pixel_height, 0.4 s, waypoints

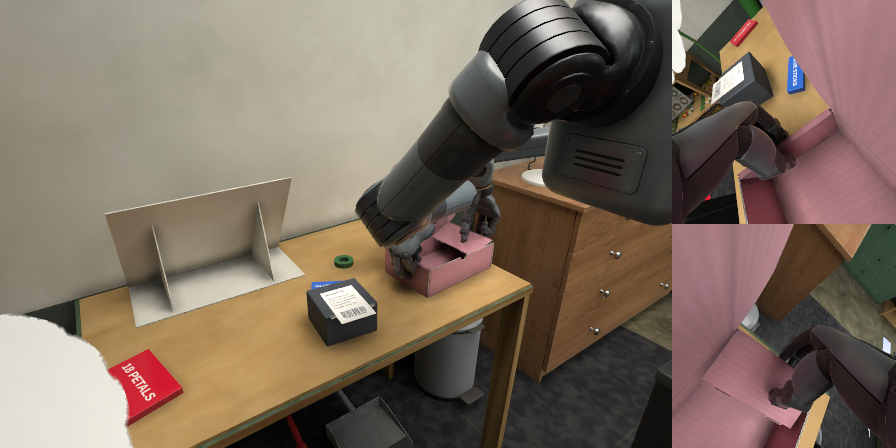R 349 512 1012, -30 93 -21, 77 37 51, 42, tips 16 17 123, 26 75 125, 6 75 125, -13 40 66. L 161 534 892, 18 98 12, 81 -22 54, 8, tips 17 -32 123, 24 -57 125, 6 -57 125, -14 -42 57. Base. Camera 592, -1 41 91, 100 3 0

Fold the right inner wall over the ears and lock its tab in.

R469240073520500471498t501502501i500500500m500500500r500500500 L407255098515500479520t500508500i501486500m500486500r500501505 B500500500
